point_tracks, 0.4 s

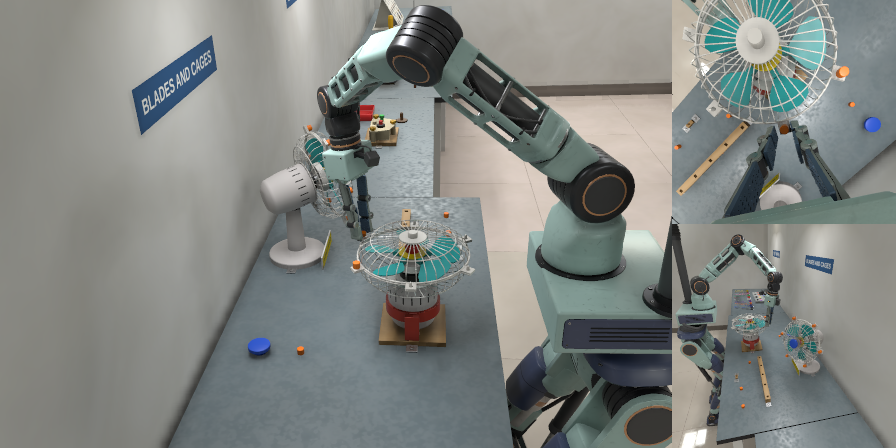R 54 6 1403, 18 91 37, -62 40 -68, 25. Base. Camera 863, -6 -89 -46
0: (350.5, 173.4, 1.358)
1: (366.1, 221.5, 1.418)
2: (353.7, 230.0, 1.387)
base: (0.000, 0.000, 0.000)

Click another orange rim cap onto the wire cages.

0: (351.9, 159.7, 1.351)
1: (368.7, 206.9, 1.418)
2: (353.8, 218.1, 1.376)
